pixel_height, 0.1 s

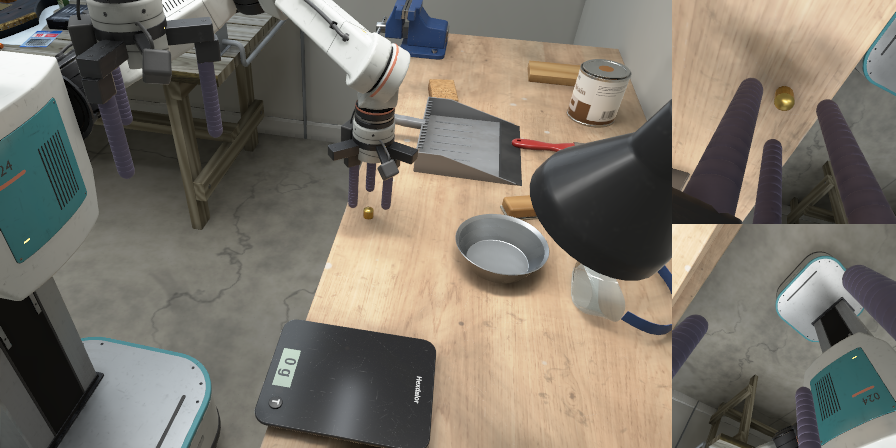R -201 326 543, 0 100 0, -23 0 -97, 116. L 65 599 792, 0 100 0, -90 0 -44, 50. Camera 644, 0 64 77, 100 -1 0

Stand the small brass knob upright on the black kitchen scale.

R155135318 L368205024500500500500
